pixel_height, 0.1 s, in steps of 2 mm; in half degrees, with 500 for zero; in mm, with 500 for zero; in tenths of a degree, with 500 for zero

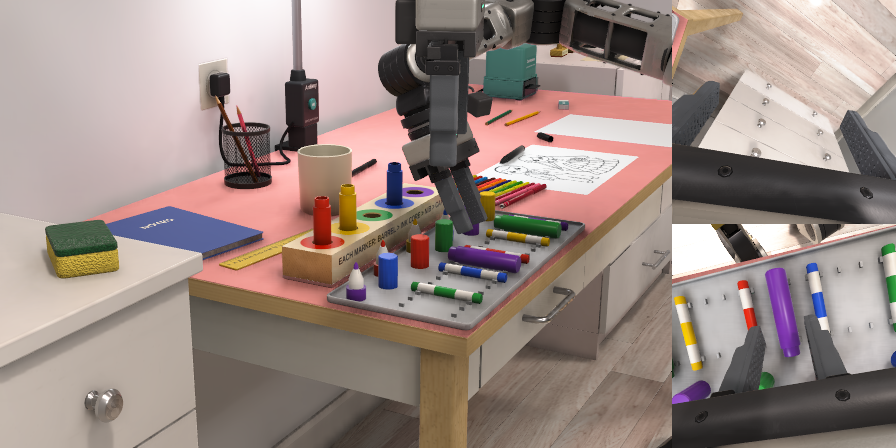R 167 394 1272, 37 90 -22, -51 0 -86, 37. L 93 190 855, 0 100 0, -19 0 -98, 110. Base. Camera 1212, 0 30 95, 100 1 0

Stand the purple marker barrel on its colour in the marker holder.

R470241393493500489500 L448134511 B500500500
